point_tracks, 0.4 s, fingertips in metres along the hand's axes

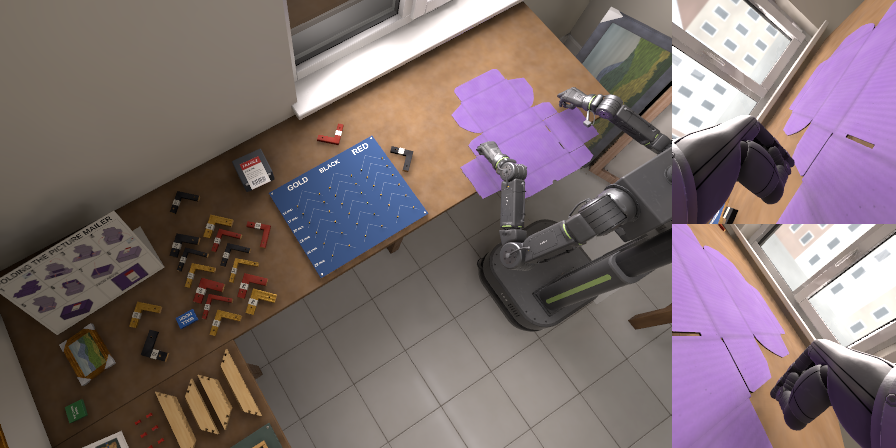R 897 -485 1911, -16 -2 99, -76 -63 -14, 0, tips 18 35 68, 17 28 99, 5 37 63, -8 33 56, -19 32 50. L 563 -275 1827, -26 1 96, 22 97 5, 0, tips 18 -37 67, 14 -40 105, 5 -36 62, -8 -33 56, -19 -33 50. Base. Camera 2444, -1 -32 -95
0: (578.0, 94.8, 1.793)
1: (559.9, 103.9, 1.912)
2: (556.4, 100.6, 1.910)
3 thumb: (0.018, 0.035, 0.068)
4 index: (0.017, 0.028, 0.099)
5 middle: (0.005, 0.037, 0.063)
6 ring: (-0.008, 0.033, 0.056)
7 little: (-0.019, 0.032, 0.050)
10: (500.3, 146.5, 1.711)
11: (482.2, 154.1, 1.827)
12: (481.1, 148.9, 1.826)
13 thumb: (0.018, -0.037, 0.067)
14 index: (0.014, -0.040, 0.105)
15 middle: (0.005, -0.036, 0.062)
16 ring: (-0.008, -0.033, 0.056)
17 little: (-0.019, -0.033, 0.050)
base: (0.000, 0.000, 0.000)

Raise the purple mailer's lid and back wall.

0: (579.1, 80.6, 1.814)
1: (558.9, 93.7, 1.931)
2: (555.0, 91.1, 1.927)
3 thumb: (0.018, 0.038, 0.067)
4 index: (0.015, 0.036, 0.103)
5 middle: (0.005, 0.036, 0.062)
7 little: (-0.018, 0.032, 0.051)
10: (526.9, 150.7, 1.689)
11: (510.8, 158.0, 1.809)
12: (510.7, 152.7, 1.809)
13 thumb: (0.018, -0.038, 0.068)
